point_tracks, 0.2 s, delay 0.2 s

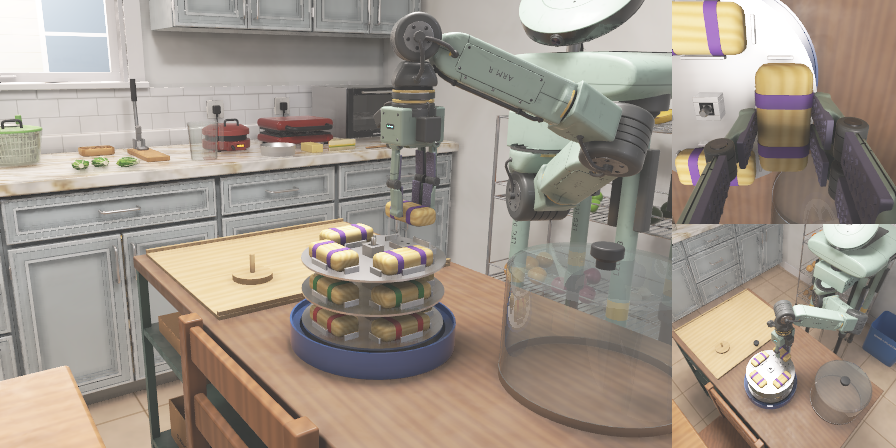R 115 -33 932, 0 96 26, 84 -14 52, 39. Base. Camera 417, 0 -97 -26
0: (411.6, 124.0, 0.901)
1: (394.0, 204.2, 0.917)
2: (423.7, 199.4, 0.948)
base: (0.000, 0.000, 0.000)

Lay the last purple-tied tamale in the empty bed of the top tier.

0: (411.4, 135.9, 0.900)
1: (394.9, 215.8, 0.916)
2: (422.3, 211.2, 0.945)
